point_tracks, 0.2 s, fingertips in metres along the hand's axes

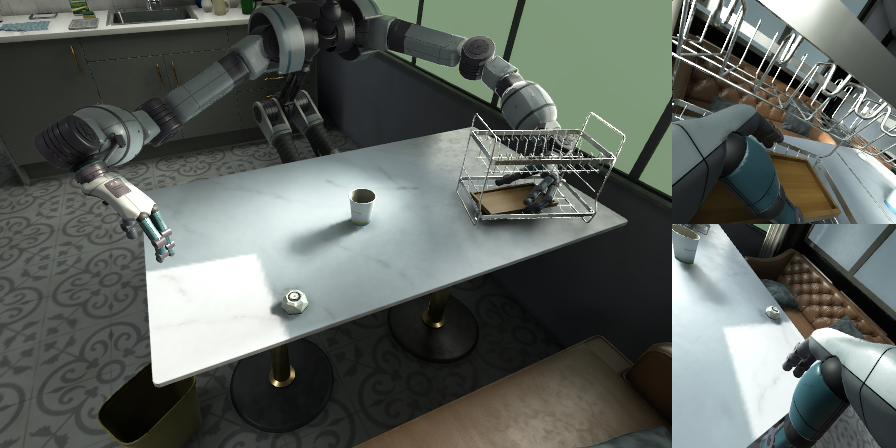R -424 39 875, -1 79 62, 85 33 -41, 98, tips 21 -1 153, 30 117 155, 6 117 155. L 526 -94 1141, -88 47 5, -23 -51 83, 119, tips 21 13 152, 30 -127 154, 6 -131 155. Camera 1436, 1 -78 -62
0: (130.2, 196.1, 0.801)
1: (130.2, 231.5, 0.899)
2: (164.5, 249.8, 0.851)
3 thumb: (0.021, -0.001, 0.153)
4 index: (0.030, 0.117, 0.155)
5 middle: (0.006, 0.117, 0.155)
10: (551.3, 171.3, 1.135)
11: (500.4, 180.9, 1.199)
12: (529.3, 202.1, 1.084)
13 thumb: (0.021, 0.013, 0.152)
14 index: (0.030, -0.127, 0.154)
15 middle: (0.006, -0.131, 0.155)

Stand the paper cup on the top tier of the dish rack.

0: (148.7, 190.6, 0.811)
1: (146.4, 226.4, 0.908)
2: (182.0, 243.7, 0.861)
10: (551.7, 166.6, 1.138)
11: (500.8, 176.0, 1.194)
12: (532.0, 196.6, 1.081)
13 thumb: (0.021, 0.014, 0.151)
14 index: (0.030, -0.130, 0.154)
15 middle: (0.005, -0.131, 0.155)
